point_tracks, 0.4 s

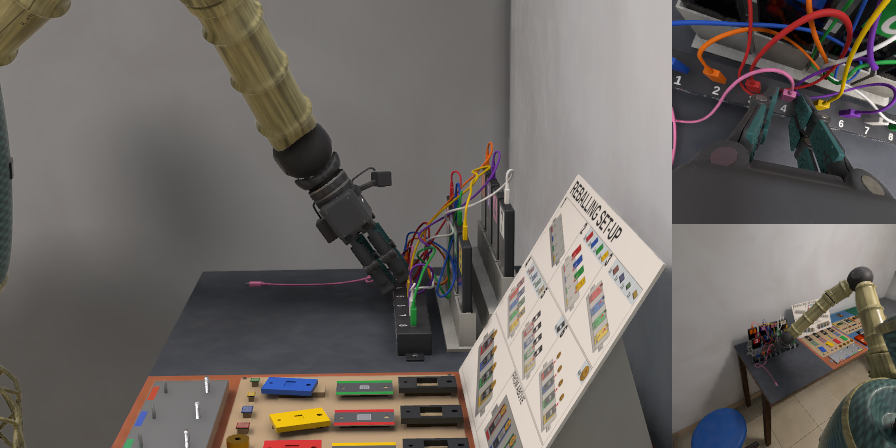R 84 74 1680, 58 80 17, -3 23 -97, 26. Base. Camera 521, -3 -97 -23
0: (344.8, 208.5, 1.660)
1: (390.7, 268.4, 1.702)
2: (391.2, 276.8, 1.658)
base: (0.000, 0.000, 0.000)

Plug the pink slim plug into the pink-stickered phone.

0: (344.5, 205.8, 1.660)
1: (389.5, 266.4, 1.703)
2: (389.9, 274.7, 1.658)
